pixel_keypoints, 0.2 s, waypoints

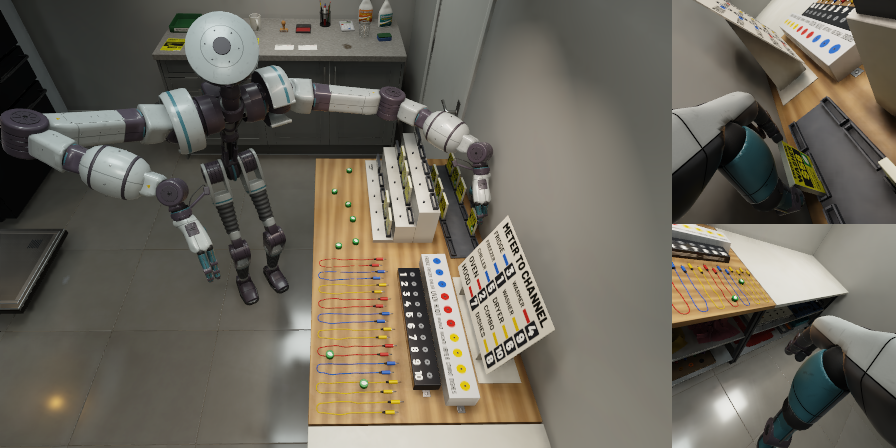R -424 119 1379, -1 68 73, 50 64 -58, 119, tips 21 -14 152, 30 130 154, 6 130 155. L 582 -45 1736, 13 69 72, -4 -72 69, 51, tips 21 -9 153, 21 -107 155, 9 -55 93. Base. Camera 2194, 1 -68 -73

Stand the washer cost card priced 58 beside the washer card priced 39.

R363517500 L642450501t500500500i500501500m500501500 B500500500
